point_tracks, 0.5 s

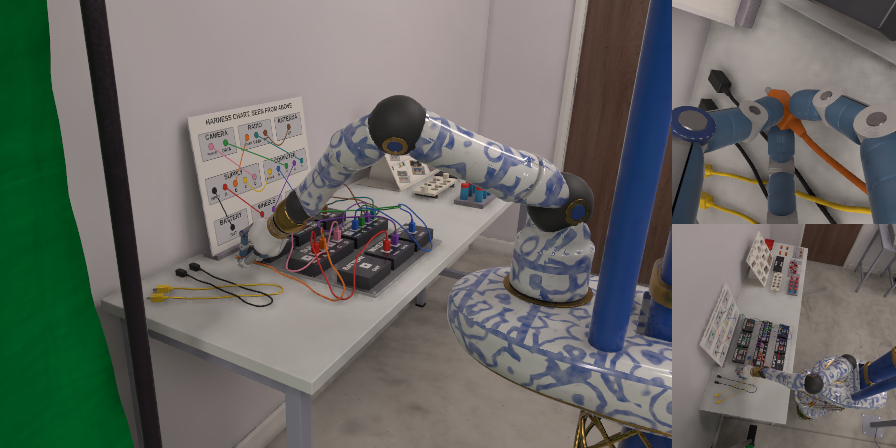R -214 78 1318, -58 46 67, 51 85 -14, 9, tips 0 -9 144, 13 5 146, -14 6 145. Base. Camera 1375, 0 -94 -34
0: (270.2, 233.0, 1.237)
1: (242.0, 250.5, 1.320)
2: (248.0, 260.9, 1.316)
3: (0.000, -0.009, 0.144)
4: (0.013, 0.005, 0.146)
5: (-0.014, 0.006, 0.145)
base: (0.000, 0.000, 0.000)

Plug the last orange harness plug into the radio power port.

0: (271.4, 203.5, 1.228)
1: (244.1, 227.3, 1.307)
2: (246.7, 234.7, 1.299)
3: (0.000, 0.001, 0.138)
4: (-0.009, -0.003, 0.133)
5: (0.007, -0.002, 0.134)
